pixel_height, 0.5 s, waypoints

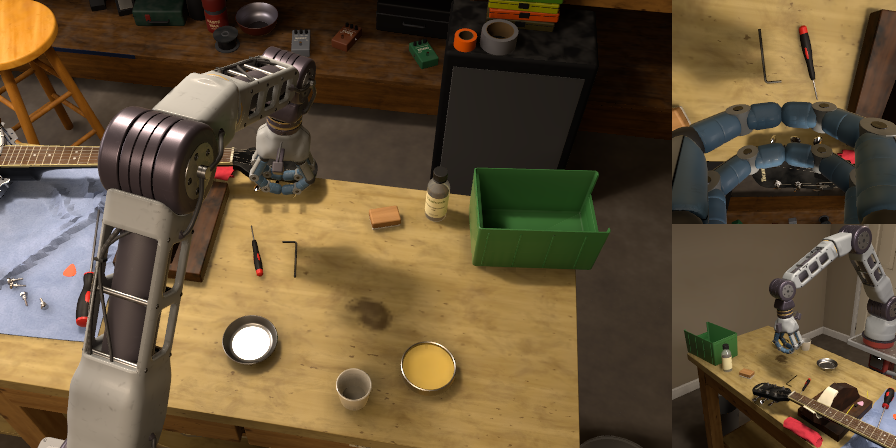R -123 1026 886, -10 99 -6, -99 -10 5, 0, tips 18 -8 130, 18 5 130, -18 7 131, -18 -7 131. Base. Camera 1194, -2 79 61, 100 2 0

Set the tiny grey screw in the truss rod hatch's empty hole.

R267120207506499509500t500501500i500498498m500496498r500504498 B500500500
